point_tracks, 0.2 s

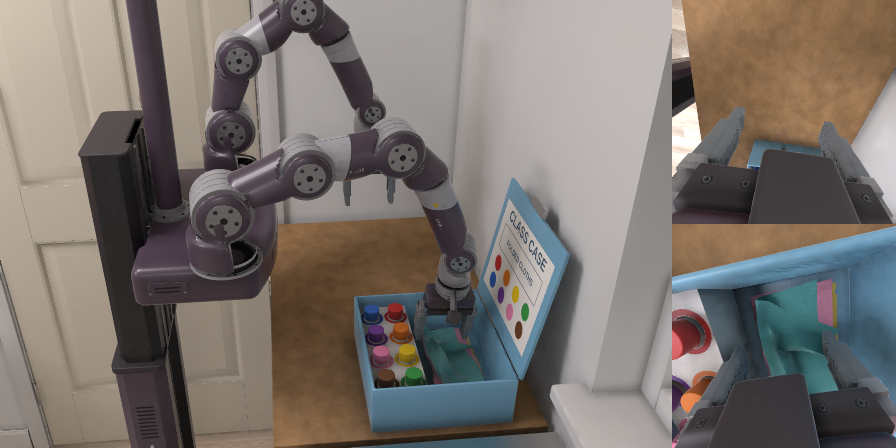R 225 230 1508, -8 78 62, 99 0 12, 90. L 79 -62 1685, 2 87 49, 100 -6 7, 93. Base. Camera 1009, -1 -87 -49
0: (450.0, 289.9, 1.434)
1: (414.9, 330.9, 1.502)
2: (465.1, 330.0, 1.515)
10: (368.3, 150.9, 1.626)
11: (391.3, 195.8, 1.689)
12: (344.5, 198.6, 1.681)
base: (0.000, 0.000, 0.000)

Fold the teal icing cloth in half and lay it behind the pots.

0: (450.6, 290.2, 1.433)
1: (415.4, 331.2, 1.500)
2: (465.6, 330.3, 1.514)
10: (368.3, 151.5, 1.626)
11: (391.3, 196.4, 1.689)
12: (344.5, 199.1, 1.680)
